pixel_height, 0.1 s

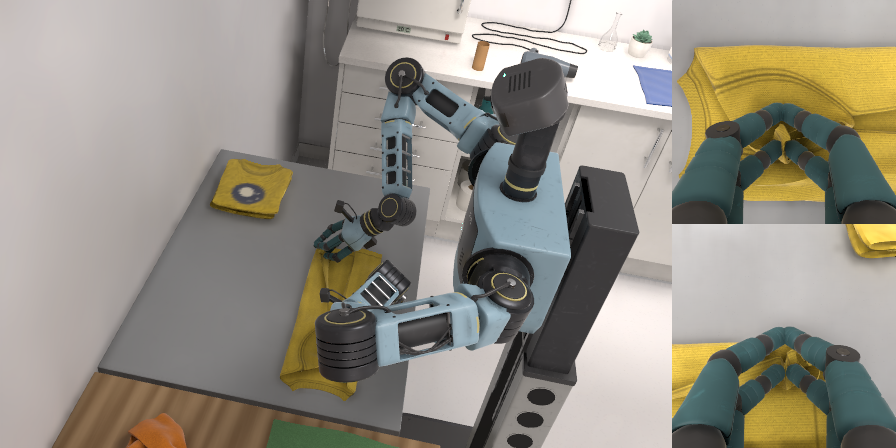R 80 1113 1233, -70 71 12, 17 0 98, 0, tips 19 -4 131, 19 5 132, -19 9 130, -19 -7 130. L 98 1115 945, -42 91 8, 17 0 99, 0, tips 19 3 130, 19 -6 132, -19 -7 130, -19 8 129. Base. Camera 1152, 6 64 76, 100 -10 0

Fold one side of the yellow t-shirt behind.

R323247039500501500500t500530478i500456459m500461469r500538467 L330340036500500500500t500472479i500544460m500539467r500461469 B500500500
